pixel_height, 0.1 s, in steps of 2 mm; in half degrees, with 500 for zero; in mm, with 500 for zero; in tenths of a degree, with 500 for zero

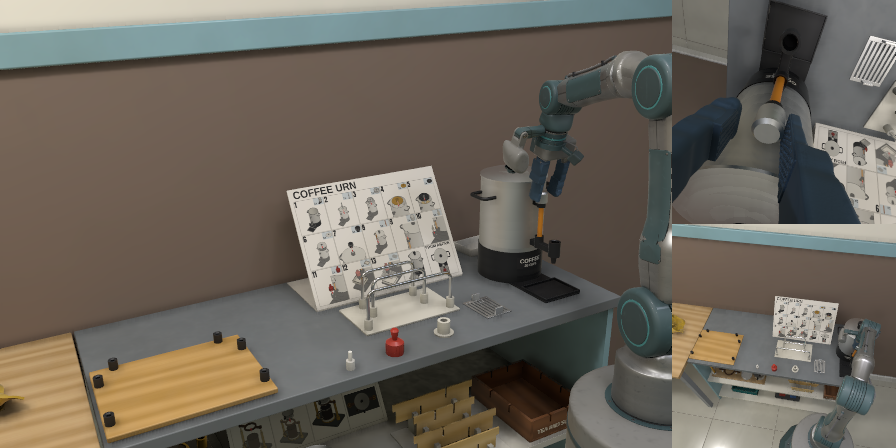R 462 489 1554, -9 97 24, -92 1 -40, 40. Base. Camera 1550, -1 33 94, 100 4 0

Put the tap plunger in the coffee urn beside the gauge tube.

R536190535500499500500
